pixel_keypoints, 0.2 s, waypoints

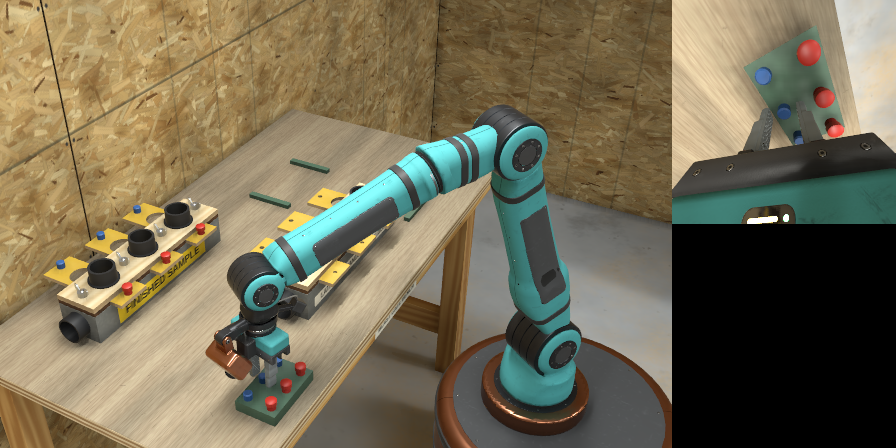R -140 287 1578, 0 83 56, 74 37 -56, 34. Base. Camera 1157, -1 -83 -56

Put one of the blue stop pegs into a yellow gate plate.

R423651500417713500436733500 B500500500
